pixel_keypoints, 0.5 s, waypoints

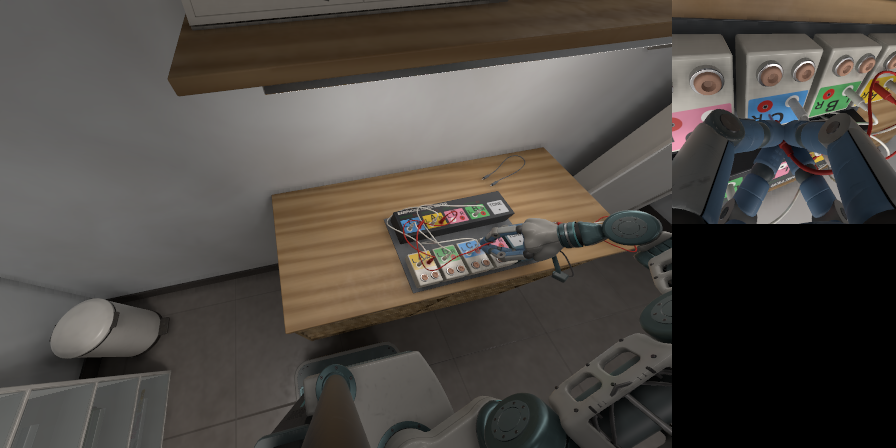R 451 61 662, -53 20 82, -73 -61 -32, 5, tips 0 -13 156, 11 0 158, 0 12 157, -11 0 158. Base. Head 78 60. Camera 696, 0 -50 -87

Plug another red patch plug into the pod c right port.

R699523513651534509647530513t500528480i456500460m500457463r544500460 B500500500
